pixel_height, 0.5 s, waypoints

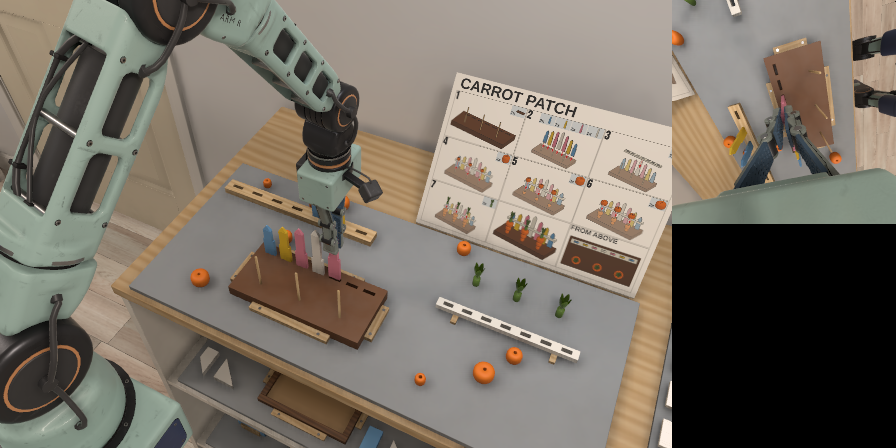R -28 774 678, 0 100 -1, -47 -1 -88, 5. Base. Camera 912, -2 73 68, 100 3 0

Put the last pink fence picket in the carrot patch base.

R333247118500500500495
